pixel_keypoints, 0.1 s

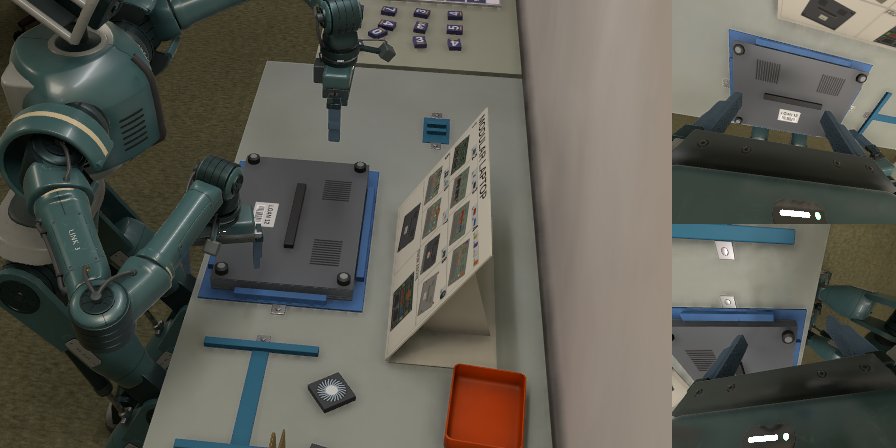R -200 68 1669, -7 68 73, -99 7 -15, 110. L 4 -199 1766, -2 77 64, -12 63 -76, 110. Base. Camera 1220, 2 -77 -64

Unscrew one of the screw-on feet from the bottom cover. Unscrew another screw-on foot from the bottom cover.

R383474508423544504349552505 L503254500 B500500500
